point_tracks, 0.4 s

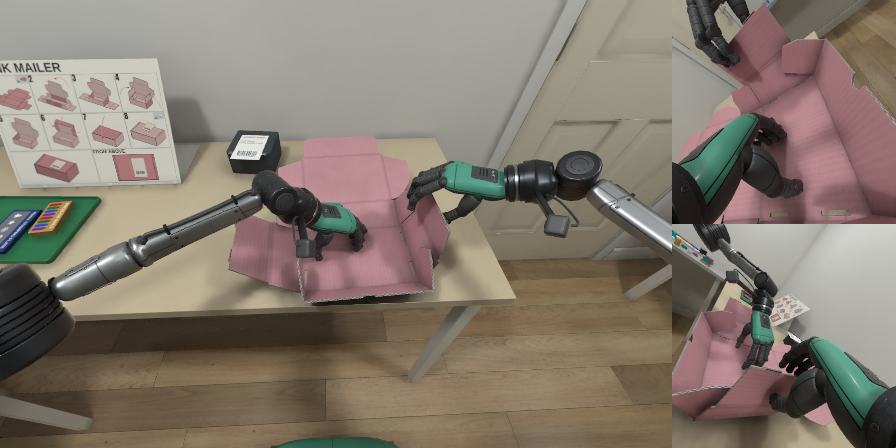R 169 -24 538, -45 47 76, -82 -55 -15, 41, tips 14 18 124, 21 74 125, 4 74 125, -12 75 122, -28 77 109. L 5 57 610, -1 63 78, -94 26 -23, 69, tips 15 -4 124, 21 -87 126, 4 -89 125, -12 -89 122, -28 -91 109. Base. Head -2 41. Camera 1289, 0 -67 -74
0: (477.4, 171.9, 0.446)
1: (437.1, 219.3, 0.542)
2: (412.0, 201.4, 0.533)
3: (0.014, 0.018, 0.124)
4: (0.021, 0.074, 0.125)
5: (0.004, 0.074, 0.125)
6: (-0.012, 0.075, 0.122)
7: (-0.028, 0.077, 0.109)
10: (338.6, 212.6, 0.517)
11: (317.6, 255.5, 0.600)
12: (356.4, 243.6, 0.620)
13: (0.015, -0.004, 0.124)
14: (0.021, -0.087, 0.126)
15: (0.004, -0.089, 0.125)
16: (-0.012, -0.089, 0.122)
17: (-0.028, -0.091, 0.109)
base: (0.000, 0.000, 0.000)
head: (-0.032, 0.709)

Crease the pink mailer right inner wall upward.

0: (481.7, 166.2, 0.447)
1: (441.4, 214.6, 0.542)
2: (417.1, 198.0, 0.535)
3: (0.015, 0.021, 0.124)
4: (0.021, 0.075, 0.125)
5: (0.004, 0.073, 0.125)
10: (338.4, 216.5, 0.524)
11: (320.6, 257.3, 0.608)
12: (352.4, 247.7, 0.625)
13: (0.015, -0.009, 0.124)
14: (0.021, -0.086, 0.126)
15: (0.004, -0.087, 0.125)
17: (-0.027, -0.090, 0.109)
head: (-0.034, 0.709)
